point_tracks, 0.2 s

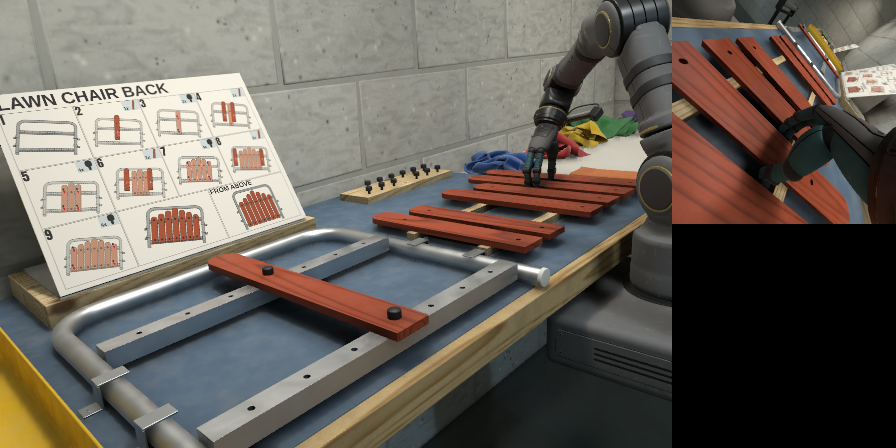R 426 -90 1118, 10 96 27, -74 25 -62, 55, tips 13 6 105, 20 73 105, 5 73 105. Base. Camera 289, -10 -96 -27
0: (541.9, 120.9, 1.085)
1: (550.5, 175.8, 1.141)
2: (532.1, 183.2, 1.095)
3: (0.013, 0.006, 0.105)
4: (0.020, 0.073, 0.105)
5: (0.005, 0.073, 0.105)
base: (0.000, 0.000, 0.000)

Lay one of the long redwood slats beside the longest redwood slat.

0: (541.5, 122.7, 1.086)
1: (550.1, 177.5, 1.142)
2: (531.7, 185.0, 1.096)
3: (0.012, 0.005, 0.104)
4: (0.020, 0.073, 0.106)
